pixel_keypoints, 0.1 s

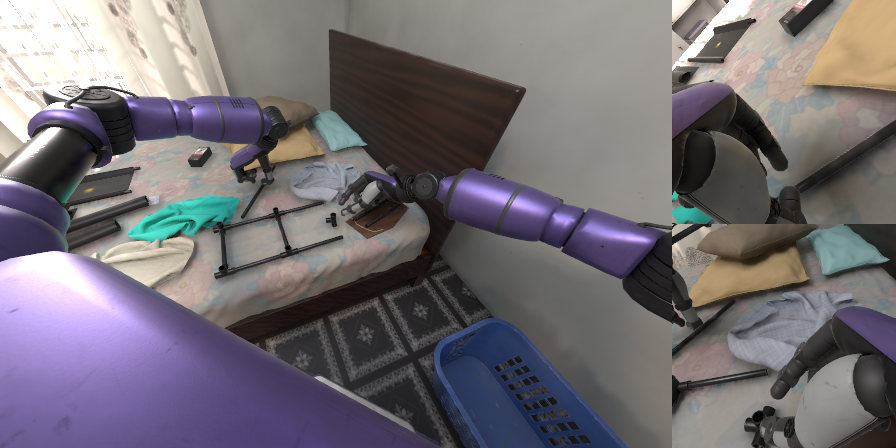R 38 -71 885, -73 53 43, -7 -68 73, 12, tips 26 54 218, 34 108 219, 5 77 131, -17 70 116, -37 68 104. L -366 -193 1058, 1 69 72, 99 11 -11, 11, tips 29 -55 196, 30 -109 198, 10 -76 130, -17 -70 116, -37 -68 104. Camera 672, -1 -69 -72

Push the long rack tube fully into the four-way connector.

R532445501509478496508467505t499500500i500502500m498499499r500500500l501500501 L416410516427443514419442516t500500500i500500500m501500500r500500500l500501500
